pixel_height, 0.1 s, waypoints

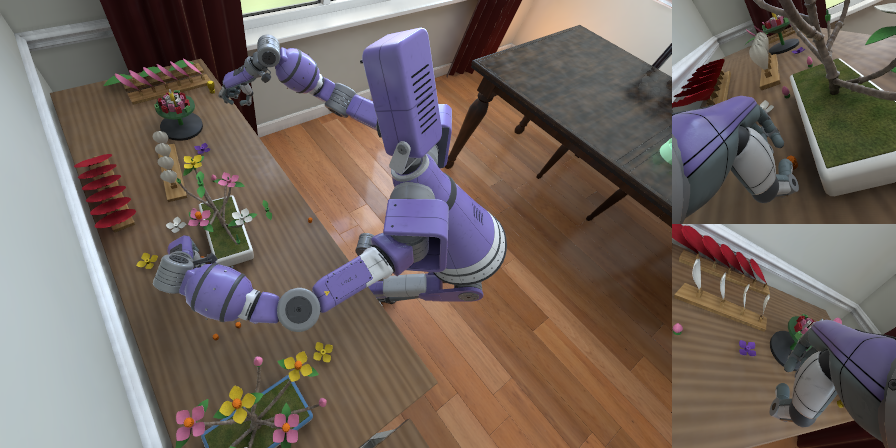R -255 765 978, -5 100 0, -100 -5 -5, 9, tips 17 30 106, 17 65 108, 6 43 74, -10 40 66. L -297 900 465, 17 96 21, 55 8 -83, 9, tips 18 -30 106, 18 -64 108, 6 -43 74, -10 -40 66. Base. Camera 923, 9 83 56, 99 -11 0

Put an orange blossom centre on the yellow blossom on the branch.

R236104157500500500501t500500501i500500500m501500500r500500499 L201258007500500500501t500501500i500500500m500500500r500500500 B500500500
